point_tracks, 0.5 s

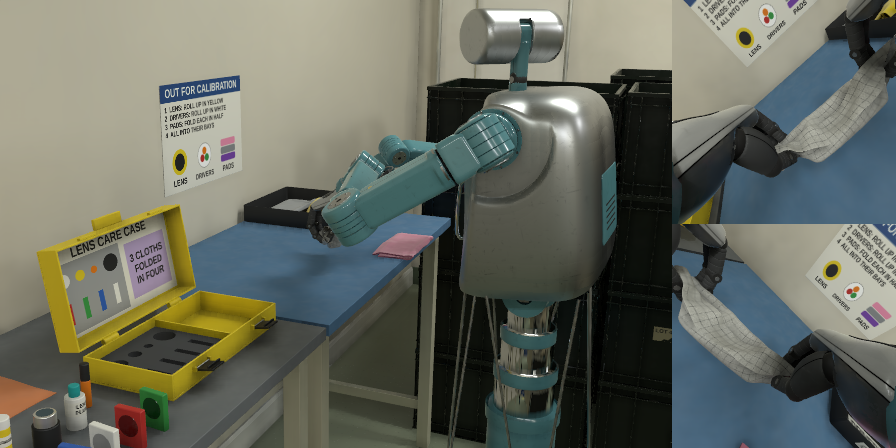R 36 -12 2118, -7 98 21, -97 -11 21, 1, tips 17 41 123, 22 57 125, 5 56 124. L -24 32 1953, -3 94 34, 92 16 -37, 1, tips 17 -41 123, 21 -58 125, 4 -56 124. Base. Camera 1462, 1 -97 -26
0: (351.5, 174.9, 2.094)
1: (352.0, 219.0, 2.116)
2: (344.6, 218.2, 2.120)
3: (0.017, 0.041, 0.123)
4: (0.022, 0.057, 0.125)
5: (0.005, 0.056, 0.124)
10: (326.7, 190.2, 1.913)
11: (329.4, 236.6, 1.949)
12: (321.7, 235.3, 1.957)
13: (0.017, -0.041, 0.123)
14: (0.021, -0.058, 0.125)
15: (0.004, -0.056, 0.124)
base: (0.000, 0.000, 0.000)

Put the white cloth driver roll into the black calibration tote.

0: (339.0, 169.3, 2.129)
1: (339.6, 212.7, 2.152)
2: (332.5, 212.0, 2.155)
3: (0.018, 0.063, 0.112)
4: (0.020, 0.040, 0.117)
5: (0.005, 0.048, 0.121)
10: (317.8, 184.2, 1.943)
11: (320.4, 229.8, 1.981)
12: (313.1, 228.7, 1.987)
13: (0.019, -0.064, 0.112)
14: (0.020, -0.040, 0.118)
15: (0.004, -0.049, 0.121)
